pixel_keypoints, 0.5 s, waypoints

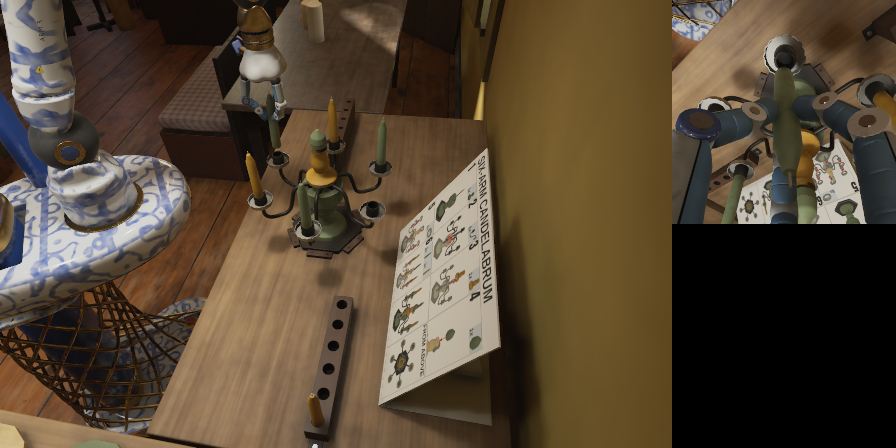R -139 -237 941, 5 69 72, 98 -16 9, 13, tips 0 -13 146, 14 7 146, -12 7 146. Base. Camera 1551, -5 -69 -72

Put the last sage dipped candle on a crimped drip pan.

R426265514431344514440342513t500512494i484490490m515491491 B500500500
